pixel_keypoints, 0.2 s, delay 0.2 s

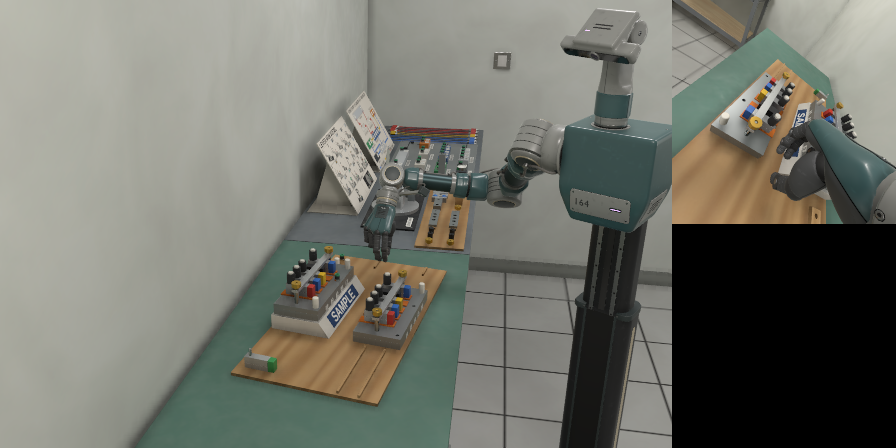R 138 85 2021, 2 93 37, -38 35 -86, 27, tips 15 26 124, 23 68 125, 6 68 125, -10 40 66, -22 40 59. Base. Camera 959, -1 -93 -38

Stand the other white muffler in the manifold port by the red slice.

R528483526532537522524543529t500500500i500500500m500500500r500500500l501500499 B500500500
